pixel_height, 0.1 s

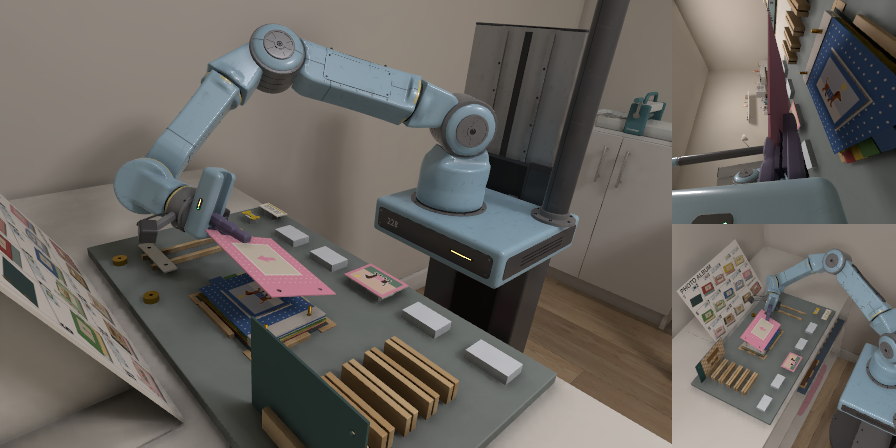R -118 305 599, 84 21 -50, -31 94 -14, 0. Base. Camera 410, 3 41 91, 100 -6 0

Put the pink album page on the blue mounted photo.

R232243097519502481499
